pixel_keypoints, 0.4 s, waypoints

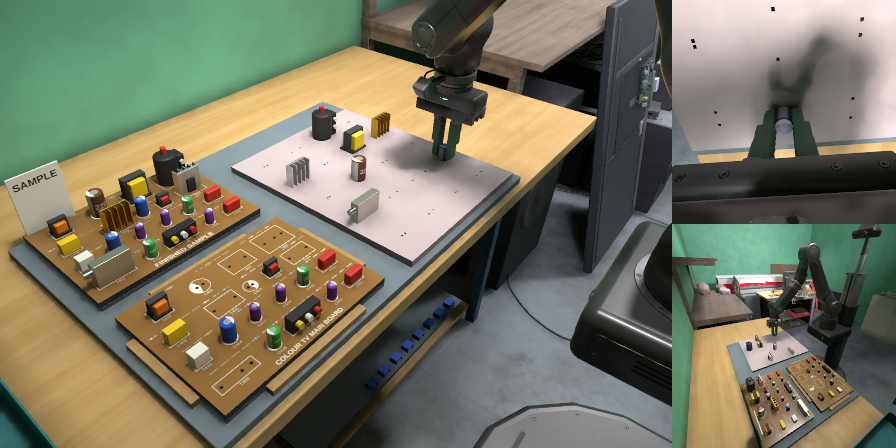R 197 -136 986, -1 80 60, -76 -40 51, 16. Camera 1291, 1 -80 -60

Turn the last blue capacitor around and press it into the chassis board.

R614258457610359463601354457
